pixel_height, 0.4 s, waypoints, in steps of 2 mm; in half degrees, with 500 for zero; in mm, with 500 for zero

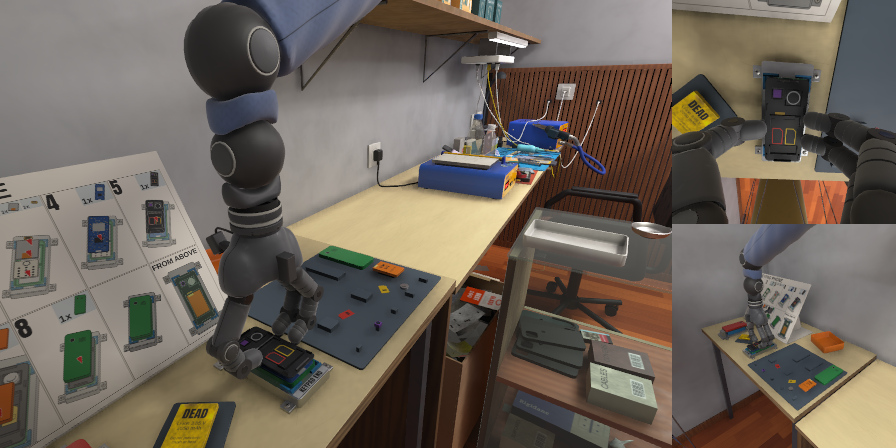R -93 337 400, 1 100 2, 57 -2 82, 41, tips 0 -32 159, 15 32 160, -15 32 160. Camera 1150, -1 37 93, 100 2 0

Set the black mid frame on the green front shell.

R270349406500500500485t500503499i500498500m500498500
